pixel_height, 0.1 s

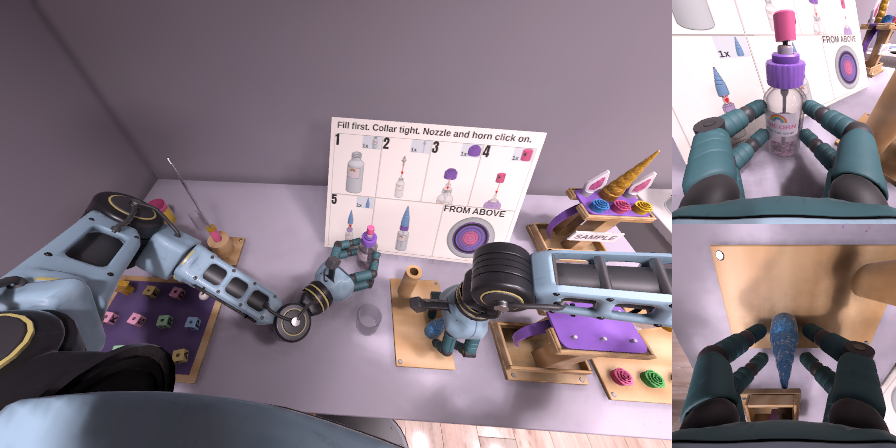R 209 526 155, 0 100 0, 5 0 100, 36, tips 18 -26 131, 19 27 131, -19 26 131, -19 -26 131. L 64 511 313, 68 12 72, 73 0 -68, 35, tips 19 26 130, 19 -25 130, -19 -25 130, -19 26 130. Base. Head 17 52. Camera 558, 0 79 62, 100 0 0

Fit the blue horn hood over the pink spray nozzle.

R443328032500500500479t500511500i500489500m500489500r500511500 L364253047500500500485t500482495i500527489m500528489r500471488 B500500500
